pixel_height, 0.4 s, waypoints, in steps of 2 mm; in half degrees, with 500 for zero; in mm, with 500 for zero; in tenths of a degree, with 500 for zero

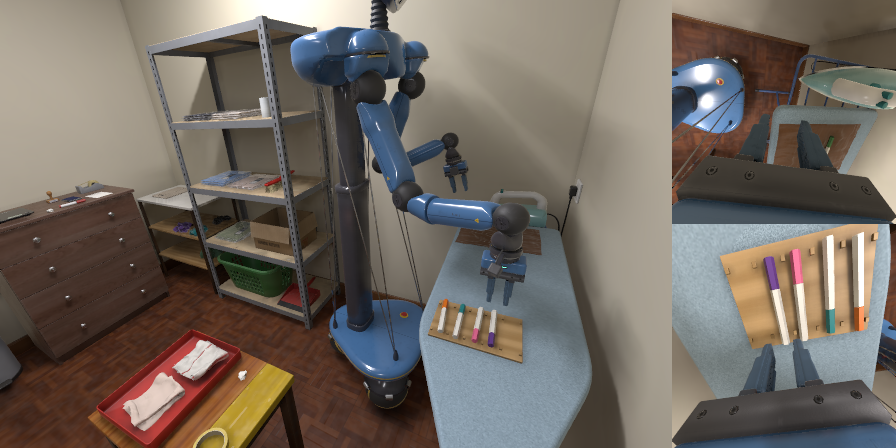R 379 526 635, 0 100 0, -87 0 49, 27. L 538 463 1332, 24 96 -14, 82 -28 -50, 40. Base. Camera 1476, -3 41 91, 100 8 0

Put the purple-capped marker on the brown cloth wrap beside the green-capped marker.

R494316462499500500500 L459188506500500500501 B500500500
